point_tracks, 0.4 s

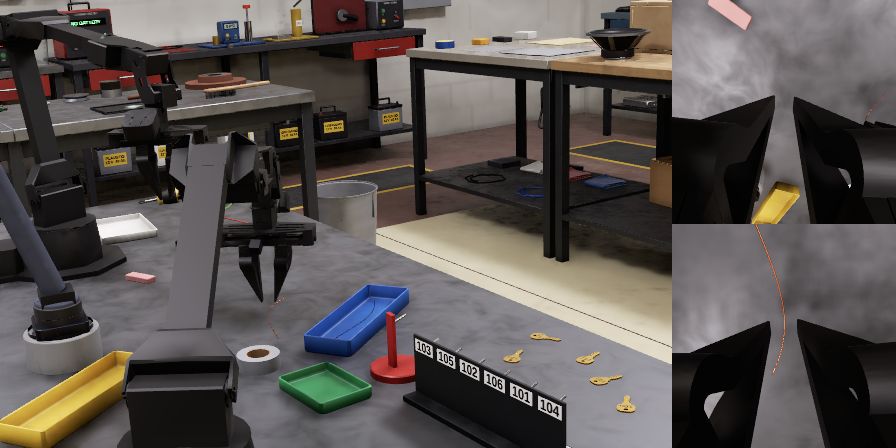R -101 104 1460, 5 97 25, -99 2 13, 19. L -271 -50 1534, 6 97 23, 99 -4 -10, 13. Camera 497, -6 -96 -26
0: (262.1, 214.9, 1.431)
1: (280.5, 291.9, 1.458)
2: (255.2, 292.3, 1.463)
10: (155.9, 116.0, 1.506)
11: (173.9, 191.1, 1.532)
12: (153.5, 192.0, 1.535)

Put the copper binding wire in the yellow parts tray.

0: (262.8, 224.2, 1.435)
1: (281.1, 301.2, 1.460)
2: (255.9, 301.5, 1.465)
10: (155.8, 116.0, 1.506)
11: (173.8, 191.1, 1.532)
12: (153.5, 192.0, 1.535)
